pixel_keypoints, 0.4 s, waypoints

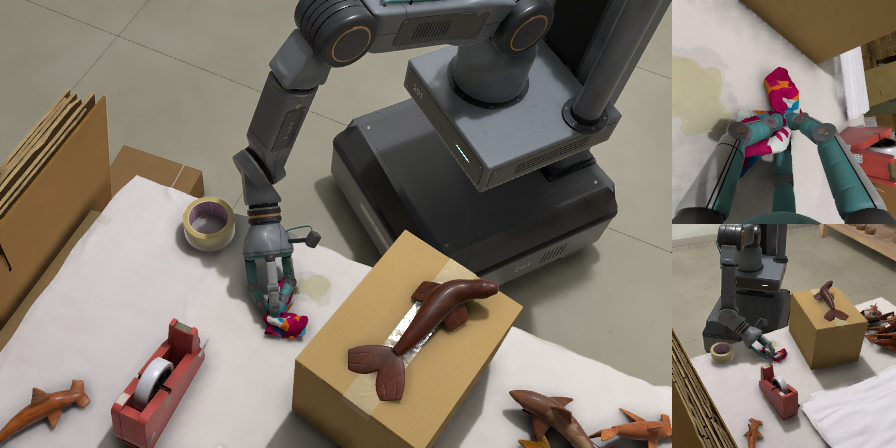R -110 148 1429, 10 99 2, -78 9 -62, 1, tips 0 -9 148, 8 4 149, -7 4 149. Camera 1708, 7 -53 -84

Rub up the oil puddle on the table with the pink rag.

R420535494441630504410640484t500531478i462479463m540477461
